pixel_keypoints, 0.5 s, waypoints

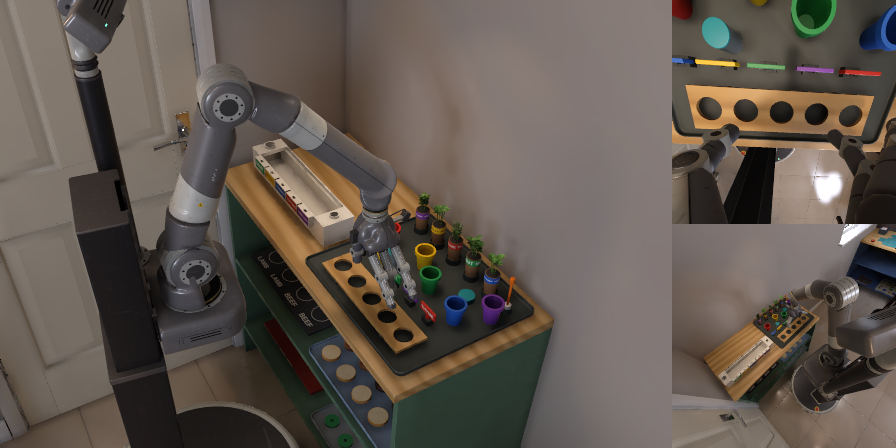R 91 119 1760, 0 79 61, 51 53 -69, 121, tips 0 -73 176, 30 126 155, 0 71 178, -30 126 155. Base. Camera 1309, 0 -78 -62

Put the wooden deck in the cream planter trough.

R536554532520582531550634530t500500500i500500501m500500499r500500501 B500500500
